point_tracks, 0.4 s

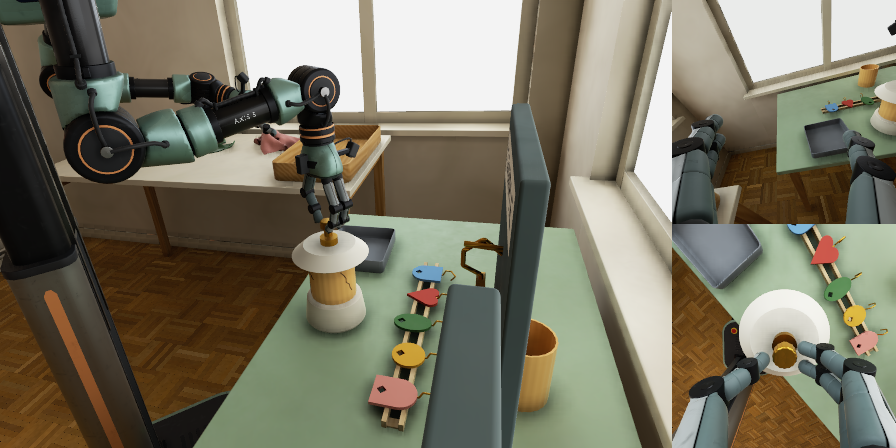R -19 -9 819, 8 89 44, 63 30 -72, 30, tips 0 -24 146, 12 23 146, -12 23 146. L -139 -282 1160, 93 34 -11, -33 68 -66, 126, tips 0 75 145, 12 -74 147, -12 -74 147. Base. Camera 578, -8 -89 -45
0: (318.5, 155.8, 0.765)
1: (316.6, 214.2, 0.837)
2: (333.3, 222.2, 0.801)
3: (0.000, -0.024, 0.146)
4: (0.012, 0.023, 0.146)
5: (-0.012, 0.023, 0.146)
10: (240.3, 101.1, 1.173)
11: (270.3, 130.3, 1.112)
12: (292.9, 101.1, 1.208)
13: (0.000, 0.075, 0.145)
14: (0.012, -0.074, 0.147)
15: (-0.012, -0.074, 0.147)
base: (0.000, 0.000, 0.000)

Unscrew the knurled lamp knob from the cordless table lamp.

0: (319.9, 155.8, 0.766)
1: (329.2, 212.3, 0.841)
2: (322.3, 224.3, 0.797)
3: (0.000, -0.024, 0.145)
4: (0.012, 0.022, 0.146)
10: (240.3, 101.1, 1.173)
11: (270.3, 130.3, 1.112)
12: (292.9, 101.1, 1.207)
